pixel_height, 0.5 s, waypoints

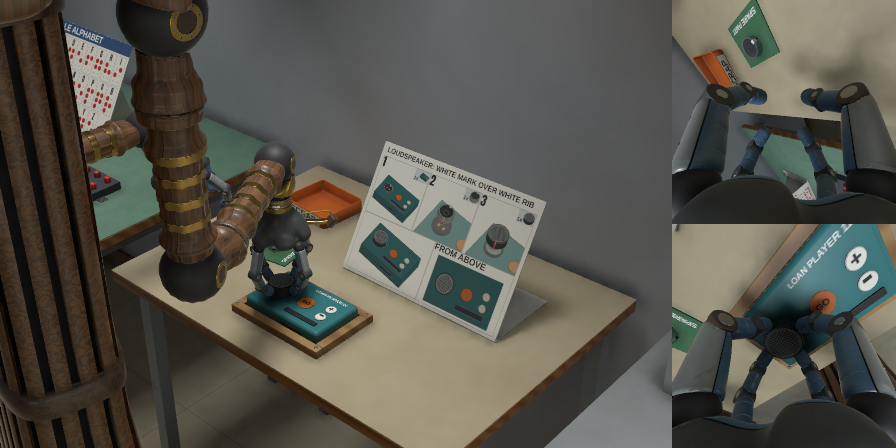R -142 1220 1815, 0 100 0, -69 0 -73, 54, tips 0 -37 178, 37 0 178, 0 37 178, -37 0 178. L -322 1147 2025, 33 86 40, -20 47 -86, 72, tips 0 46 179, 46 0 179, 0 -46 179, -46 0 179. Base. Camera 1286, -1 51 86, 100 2 0

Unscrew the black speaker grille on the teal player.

R281279068500549500509t500495500i504500499m500505500r496500499 L204202139500500500501t500500500i500500500m500500500r499500500 B499500500
